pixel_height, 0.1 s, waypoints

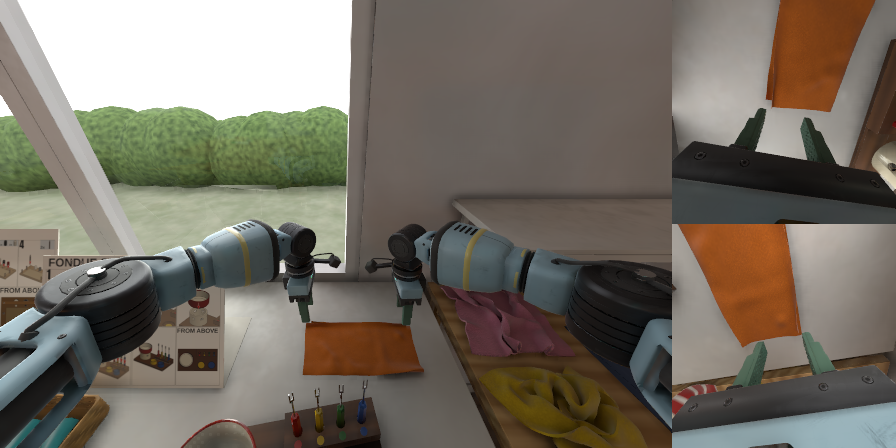R 178 485 409, 7 99 -7, 3 7 100, 50. L -76 482 414, 8 99 -9, -4 -8 -100, 50. Base. Head 0 29. Camera 577, 0 48 88, 100 0 0

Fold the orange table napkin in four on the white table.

R402311090502514501500 L306307110500500500500 B500500500 E501500
